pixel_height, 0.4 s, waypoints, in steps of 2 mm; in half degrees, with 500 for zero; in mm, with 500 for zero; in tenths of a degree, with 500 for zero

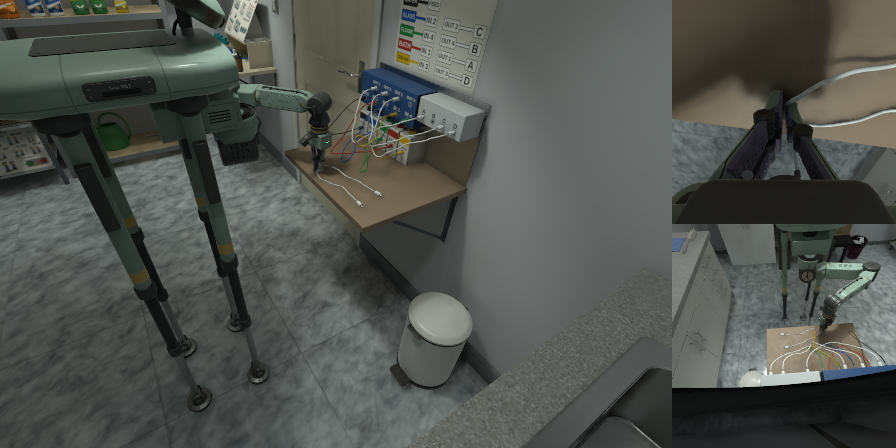R -48 670 1173, -1 100 0, 65 0 -76, 3. Base. Camera 1495, 2 63 78, 100 -2 0

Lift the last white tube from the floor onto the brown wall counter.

R319166412500500500517 B500500500
